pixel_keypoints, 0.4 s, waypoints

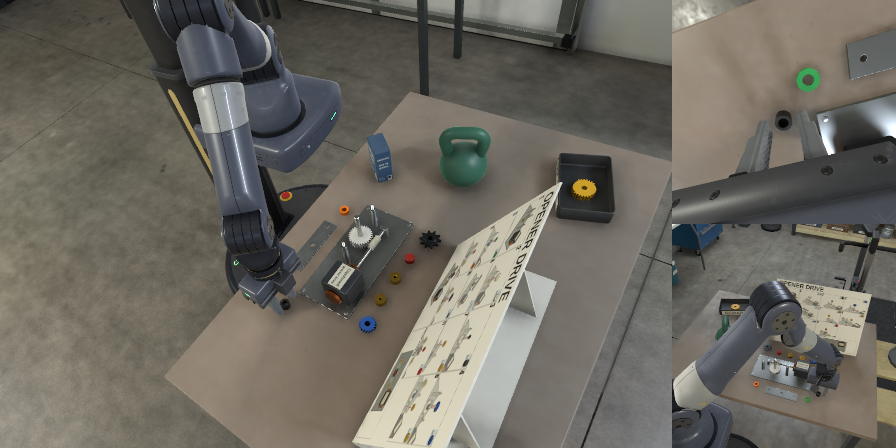R -102 149 913, 17 62 77, 56 -70 44, 31. Base. Camera 1541, -17 -61 -77

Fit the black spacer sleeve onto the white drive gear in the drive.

R431565507440629506456599506 B500500500
